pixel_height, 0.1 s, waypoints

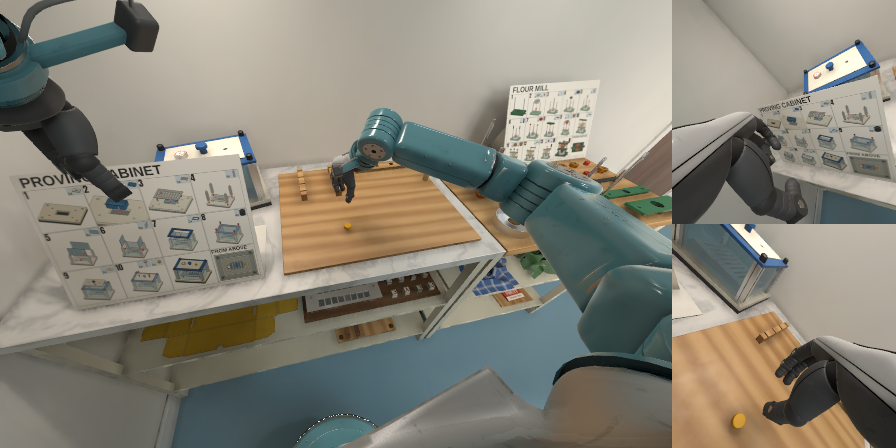R 21 371 479, 0 100 0, -42 0 91, 36, tips 15 21 125, 24 72 126, 6 72 126. L -269 162 216, 1 100 0, 84 0 -54, 30, tips 16 -16 107, 16 -78 107, 6 -44 74. Base. Head -22 46. Camera 506, 0 72 70, 100 0 0

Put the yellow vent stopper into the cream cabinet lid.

R346211081500497500501t500500500i500500500m500500500 L109189343500502500500t500500500i500500500m500500499 B501500500 E501500
